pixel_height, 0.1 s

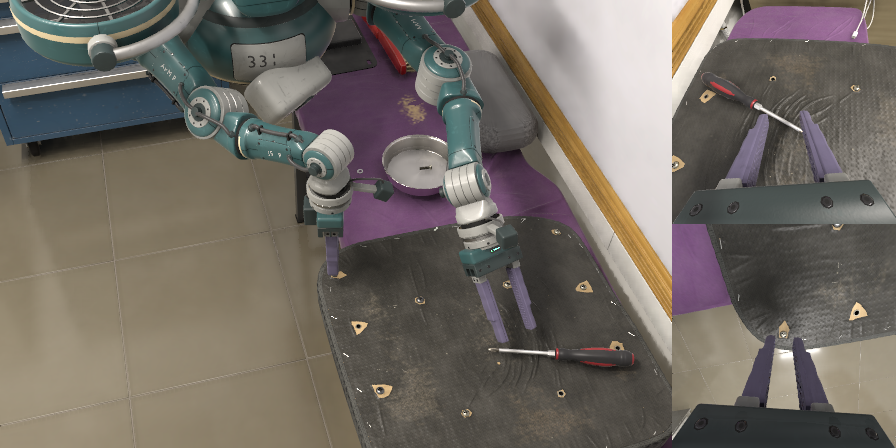R 4 1063 863, 3 100 -4, -2 -4 -100, 22. L 278 1049 723, 34 71 -62, -88 2 -47, 40. Camera 1170, 1 75 66, 100 -1 0

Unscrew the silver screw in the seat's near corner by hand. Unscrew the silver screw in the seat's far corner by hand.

R333259107500500500500 L524304121515513503484
